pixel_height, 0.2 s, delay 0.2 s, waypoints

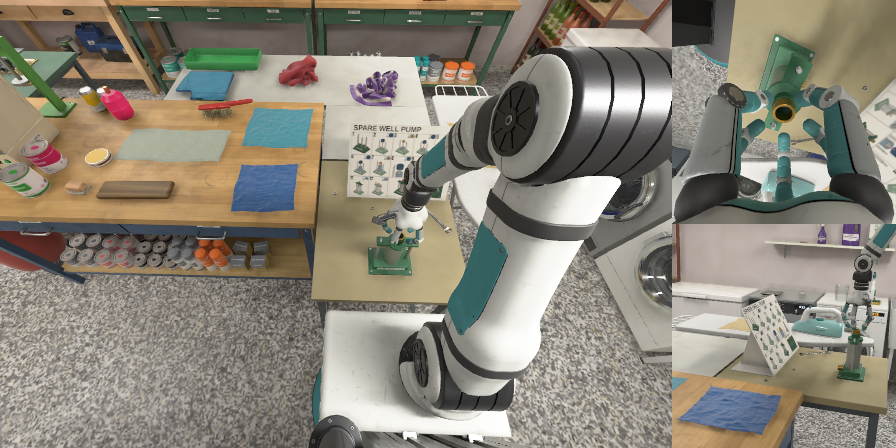R 199 722 428, 0 100 0, 56 0 83, 52, tips 0 -34 147, 31 -10 147, 20 28 147, -20 28 147, -32 -10 146. Base. Camera 938, 0 84 54, 100 0 0

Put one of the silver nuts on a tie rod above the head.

R400231220499499500501t500500500i500500499m500500500r500500500l500500500 B500499500
